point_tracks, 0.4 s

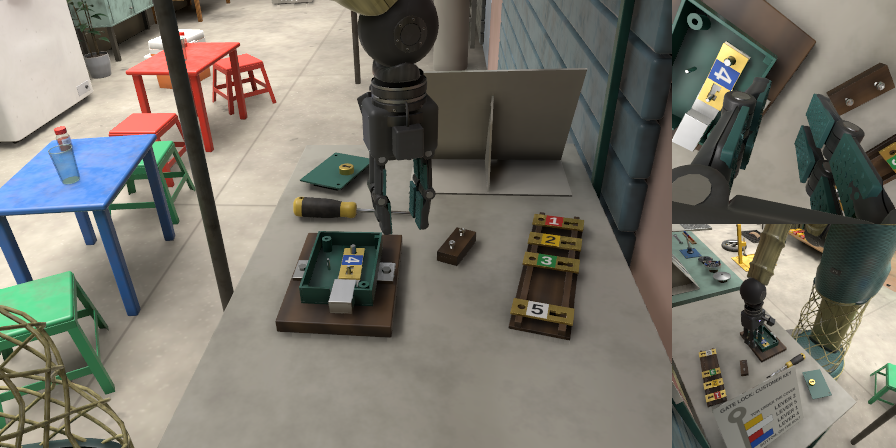R 83 -18 752, 7 85 52, 99 -14 10, 34. Camera 1276, -8 -85 -52
0: (398.4, 121.4, 0.690)
1: (379.3, 212.3, 0.750)
2: (420.2, 206.4, 0.755)

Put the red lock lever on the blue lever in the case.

0: (490.6, 104.6, 0.716)
1: (469.5, 198.0, 0.765)
2: (498.2, 183.7, 0.793)
